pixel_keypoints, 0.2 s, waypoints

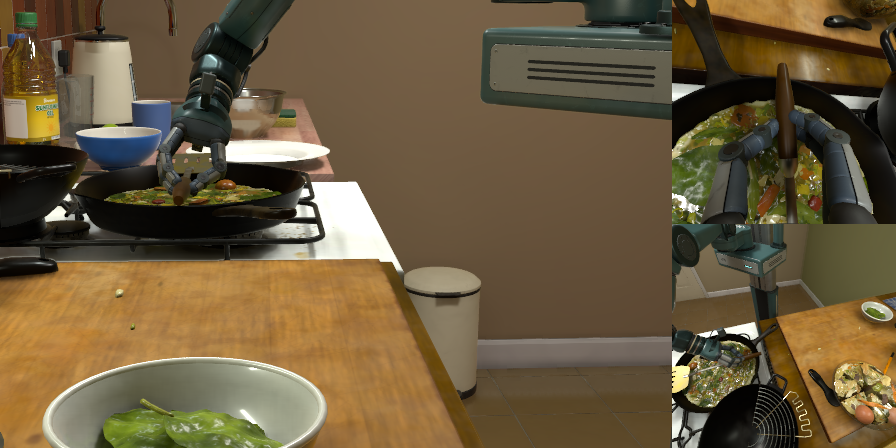R -187 -50 1215, -14 81 -56, -96 -24 -12, 8, tips 0 -10 122, 10 11 123, -10 14 123. Camera 1212, 1 -97 -22

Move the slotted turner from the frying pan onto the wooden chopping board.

R370318498358428497342421498t500520489i500484493m500483493
